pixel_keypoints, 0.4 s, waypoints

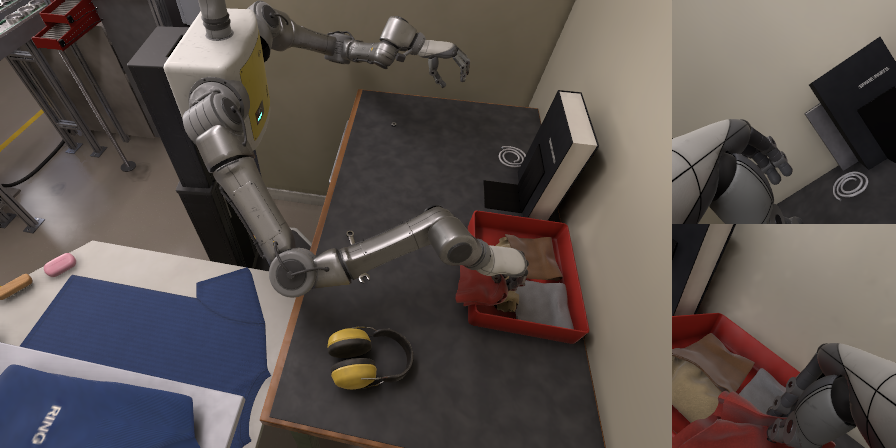R 397 128 914, 29 57 77, 95 -11 -28, 0, tips 16 38 136, 26 52 135, 7 55 138, -11 51 132. L 370 -457 1229, 49 65 58, -85 20 49, 45, tips 14 -20 134, 25 -81 135, 6 -81 135, -11 -82 132. Base. Camera 1820, -1 -62 -78

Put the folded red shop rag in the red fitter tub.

R690556518684593515696591511t502518495i498493498m498492496r500500500 L602233500605290500625279500t500501500i500500500m500500500 B500500500
